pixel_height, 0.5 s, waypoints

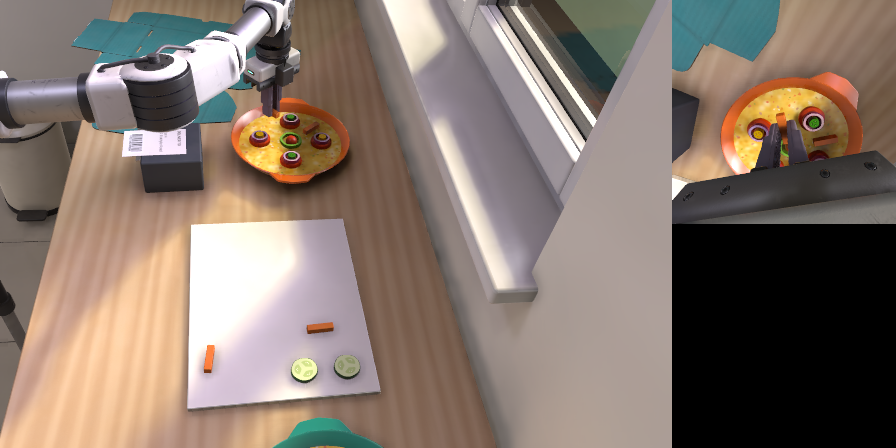R -63 741 1048, 0 100 -1, 66 0 75, 11. Base. Camera 815, 7 71 70, 100 -10 0

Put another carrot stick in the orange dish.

R269118046500500500499 B500500500
